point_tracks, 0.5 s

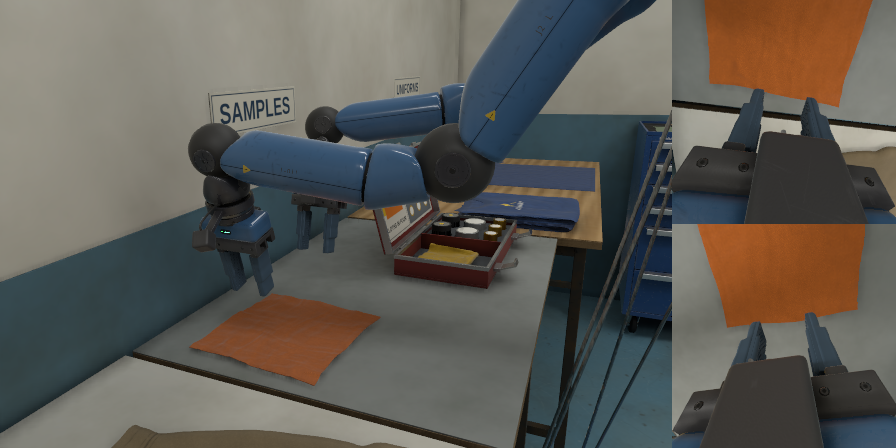R -38 40 1001, -8 99 7, -89 -10 45, 45. L -133 92 830, 14 87 48, 89 11 -45, 43. Base. Camera 457, -3 -96 -28
0: (319.8, 180.8, 0.993)
1: (330.0, 245.9, 0.987)
2: (300.2, 241.8, 1.016)
10: (233.0, 215.2, 0.772)
11: (267.2, 284.7, 0.816)
12: (234.8, 278.4, 0.844)
base: (0.000, 0.000, 0.000)

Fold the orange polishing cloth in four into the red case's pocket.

0: (320.1, 186.5, 0.997)
1: (330.1, 251.3, 0.991)
2: (300.4, 247.0, 1.020)
10: (233.8, 222.3, 0.776)
11: (267.8, 291.3, 0.819)
12: (235.4, 284.8, 0.847)
